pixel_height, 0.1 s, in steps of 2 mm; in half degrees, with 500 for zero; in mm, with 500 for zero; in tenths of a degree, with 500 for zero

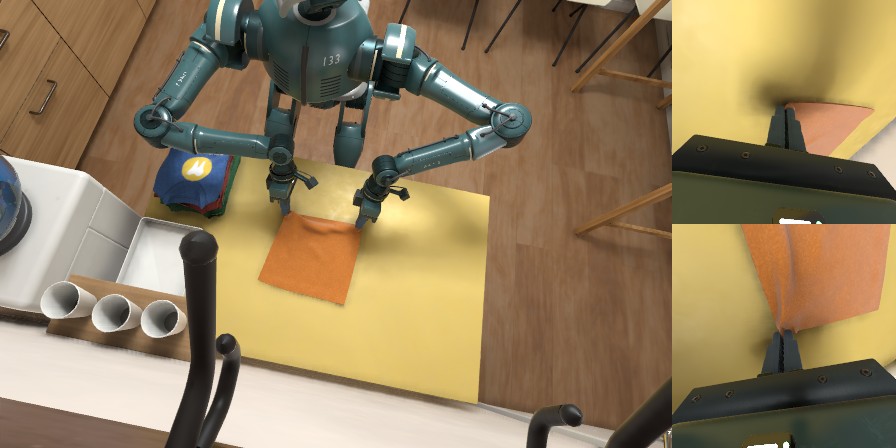R -85 1008 392, 1 92 -39, -22 -38 -90, 3. L 129 1011 354, -20 92 -34, -13 -37 -92, 2. Base. Camera 1796, 6 94 33, 100 -6 0

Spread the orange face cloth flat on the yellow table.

R285207394501500500498 L359221392501500500500 B500500500
